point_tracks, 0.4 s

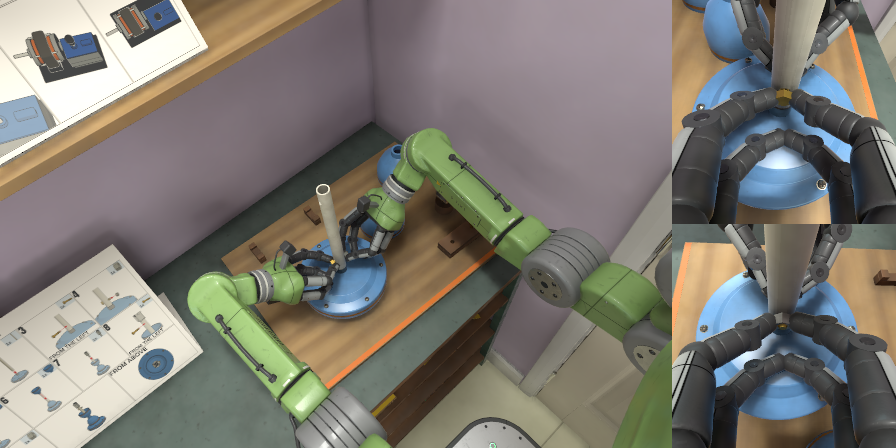R 33 56 962, -53 75 40, -60 -66 44, 7, tips 18 -12 146, 18 11 146, -18 5 144, -18 -5 144. L -16 95 948, 75 -11 65, 59 56 -58, 6, tips 18 10 146, 18 -12 146, -18 -4 145, -18 5 144. Base. Camera 1786, -12 -56 -82
0: (384.3, 205.5, 0.914)
1: (355.1, 254.6, 0.956)
2: (346.9, 245.5, 0.968)
3: (0.018, -0.012, 0.146)
4: (0.018, 0.011, 0.146)
5: (-0.018, 0.005, 0.144)
6: (-0.018, -0.005, 0.144)
10: (277.9, 280.8, 0.870)
11: (330.8, 273.6, 0.940)
12: (323.4, 265.6, 0.955)
13: (0.018, 0.010, 0.146)
14: (0.018, -0.012, 0.146)
15: (-0.018, -0.004, 0.145)
16: (-0.018, 0.005, 0.144)
base: (0.000, 0.000, 0.000)

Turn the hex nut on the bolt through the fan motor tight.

0: (371.1, 195.9, 0.940)
1: (354.6, 252.9, 0.949)
2: (349.7, 249.6, 0.966)
3: (0.018, 0.003, 0.139)
4: (0.018, -0.010, 0.135)
5: (-0.018, -0.010, 0.135)
6: (-0.018, 0.010, 0.135)
10: (285.8, 291.6, 0.861)
11: (328.3, 271.7, 0.949)
12: (322.5, 263.8, 0.952)
13: (0.019, -0.018, 0.129)
14: (0.019, 0.030, 0.116)
15: (-0.018, 0.032, 0.118)
16: (-0.018, -0.031, 0.118)
